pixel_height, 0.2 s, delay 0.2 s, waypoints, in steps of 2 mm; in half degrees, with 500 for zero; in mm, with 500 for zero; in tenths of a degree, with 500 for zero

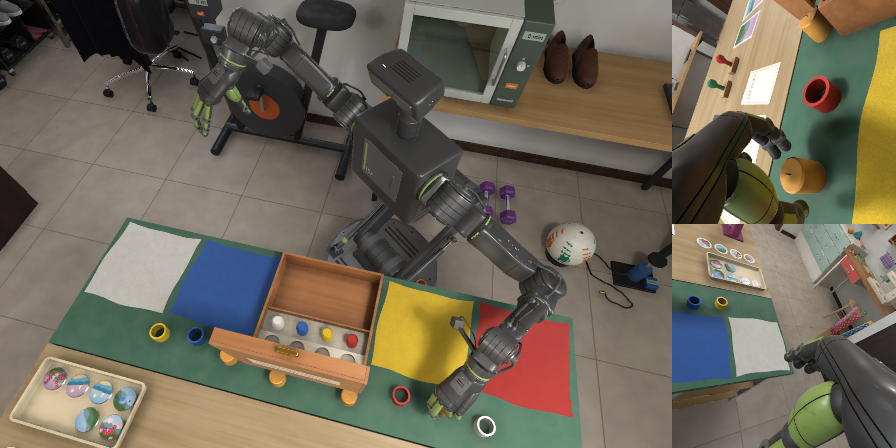R -260 694 741, 0 100 0, -81 0 -59, 96, tips 15 -12 123, 21 106 124, 4 106 125, -13 107 122, -28 104 102. L 285 1049 159, 14 97 -21, 85 -1 52, 55, tips 15 -12 125, 24 -83 125, 7 -82 125, -10 -40 66, -21 -39 60. Base. Camera 1864, 1 84 54, 100 -1 0

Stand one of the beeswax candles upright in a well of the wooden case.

R224120585500500500500 L445403400500501501501t500501500i500501501m500500500r500500500l500500500 B500500500
